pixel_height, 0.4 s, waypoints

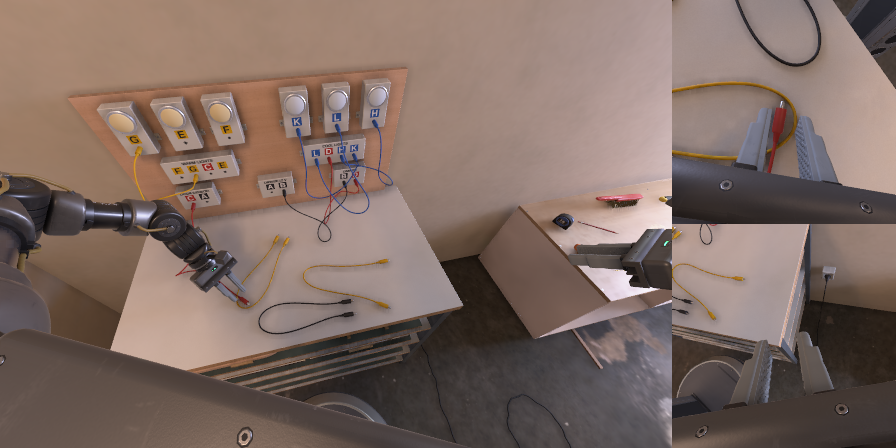R 473 411 267, -38 76 53, 81 -1 58, 25. L -288 692 319, 48 82 -31, -54 0 -84, 25. Base. Head 12 50. Camera 744, 0 77 64, 100 0 0

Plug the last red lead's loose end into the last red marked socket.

R581254333500500500500 L241296020501501500500 B500500500 E499500
